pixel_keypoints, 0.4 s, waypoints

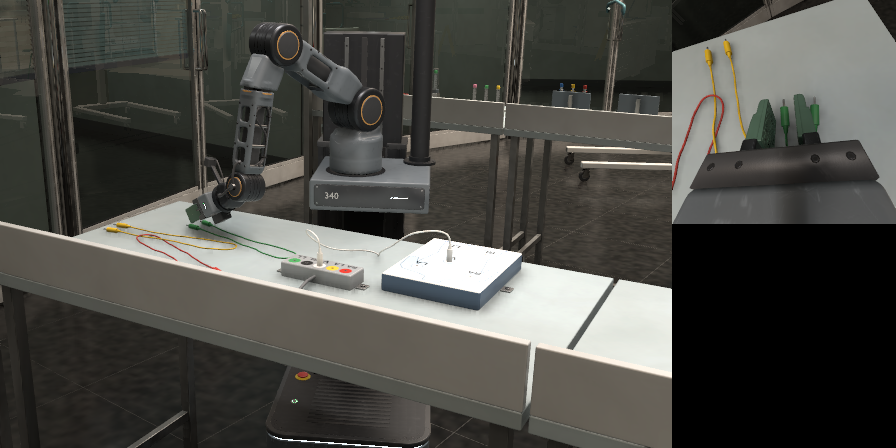R -347 -27 1989, -71 32 62, 58 -23 78, 26. Base. Camera 598, 1 -96 -29

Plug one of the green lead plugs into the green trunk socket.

R390463498355490499368484499 B500500500
